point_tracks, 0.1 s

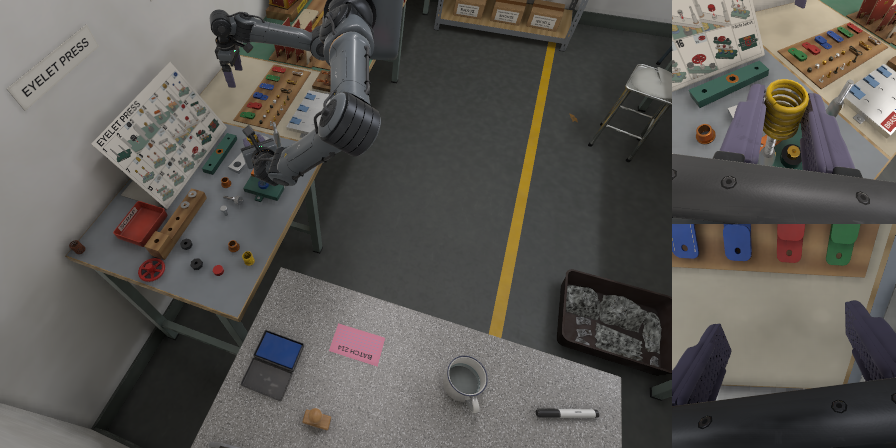R -388 -571 1594, 3 56 83, -12 82 -55, 94. L -248 -246 1242, -37 -50 78, 91 -36 20, 32. Base. Camera 1919, -4 -56 -83
0: (226.2, 46.1, 1.495)
1: (237.7, 65.5, 1.626)
2: (230.3, 84.1, 1.563)
10: (261.6, 155.9, 1.149)
11: (260.4, 138.1, 1.248)
12: (244.0, 143.6, 1.237)
base: (0.000, 0.000, 0.000)

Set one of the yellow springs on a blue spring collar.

0: (226.2, 46.0, 1.495)
1: (237.7, 65.5, 1.626)
2: (230.2, 84.0, 1.563)
10: (263.0, 164.8, 1.184)
11: (259.7, 146.1, 1.279)
12: (246.8, 150.4, 1.270)
